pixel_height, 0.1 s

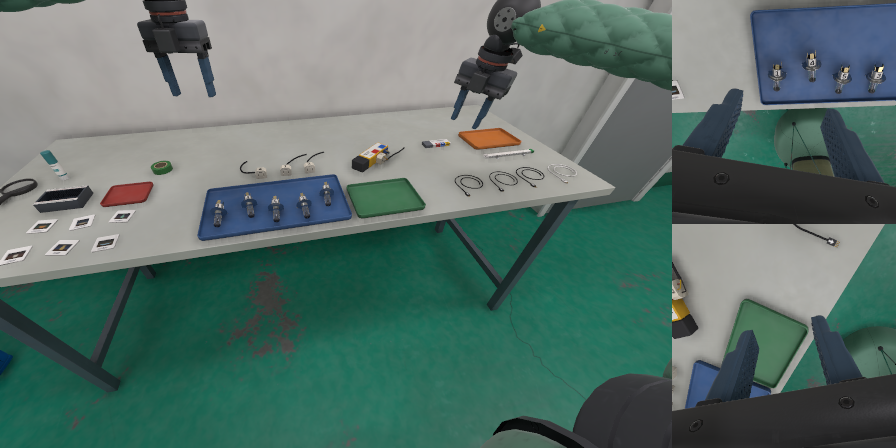R 325 272 688, -8 99 11, 74 13 -66, 47. L -309 189 637, -1 100 0, 100 1 -6, 68. Camera 502, 0 67 74, 100 0 0

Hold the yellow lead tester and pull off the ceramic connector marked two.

R455121216500553512500 L212097294500518499500
